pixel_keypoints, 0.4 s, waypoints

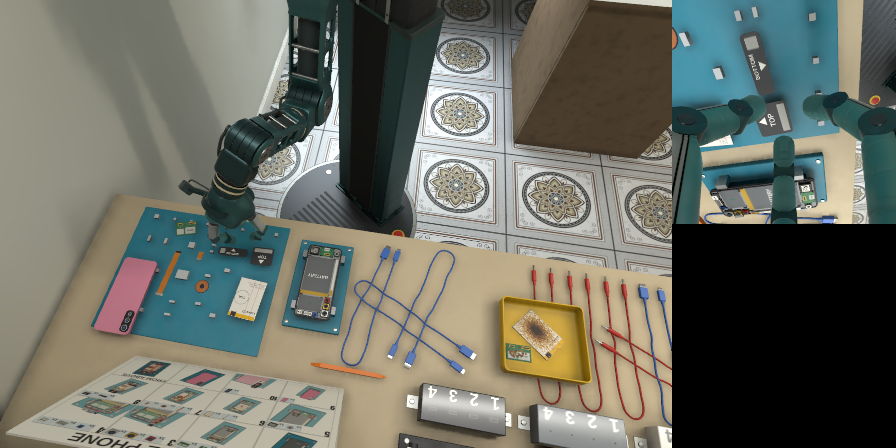R -198 15 888, 1 48 88, 77 -56 30, 34, tips 0 -25 153, 22 13 153, -21 12 152. Base. Camera 860, -1 -48 -88

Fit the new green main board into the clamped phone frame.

R354461526345498525367492526t500501500i499499500m500500500 B500500501
